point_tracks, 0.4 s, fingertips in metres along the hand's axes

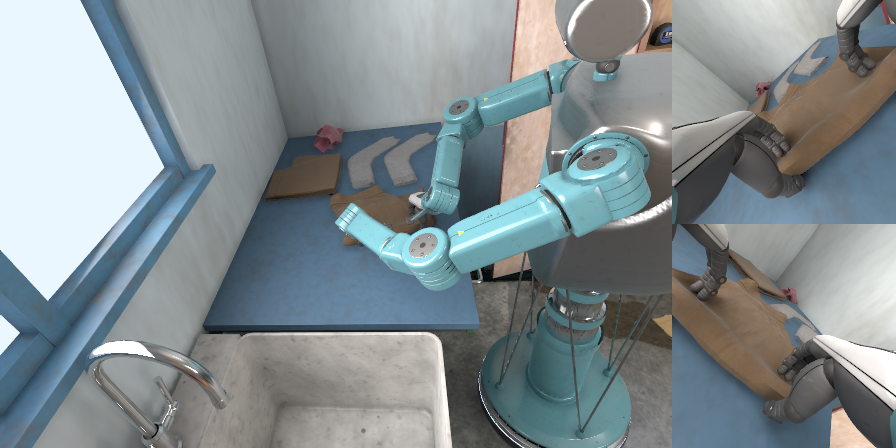R 248 -8 1197, 12 65 75, -24 -71 66, 42, tips 15 17 124, 21 74 125, 4 74 125. L 70 35 1191, 14 63 76, 14 75 -65, 40, tips 15 -19 124, 21 -73 125, 4 -74 125. Base. Camera 1634, -17 -78 -61
0: (418.4, 192.3, 1.107)
1: (420.9, 227.9, 1.176)
2: (413.2, 213.3, 1.217)
3 thumb: (0.015, 0.017, 0.124)
4 index: (0.021, 0.074, 0.125)
5 middle: (0.004, 0.074, 0.125)
10: (354.2, 208.3, 1.100)
11: (360.2, 242.5, 1.172)
12: (356.7, 227.2, 1.211)
13 thumb: (0.015, -0.019, 0.124)
14 index: (0.021, -0.073, 0.125)
15 middle: (0.004, -0.074, 0.125)
base: (0.000, 0.000, 0.000)

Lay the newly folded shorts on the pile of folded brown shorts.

0: (418.3, 193.6, 1.109)
1: (419.2, 225.9, 1.189)
2: (413.1, 213.7, 1.219)
3 thumb: (0.015, 0.022, 0.124)
4 index: (0.021, 0.066, 0.125)
5 middle: (0.004, 0.066, 0.125)
10: (354.6, 209.7, 1.102)
11: (359.7, 240.4, 1.184)
12: (356.9, 228.1, 1.212)
13 thumb: (0.015, -0.024, 0.124)
14 index: (0.021, -0.065, 0.125)
15 middle: (0.004, -0.065, 0.126)
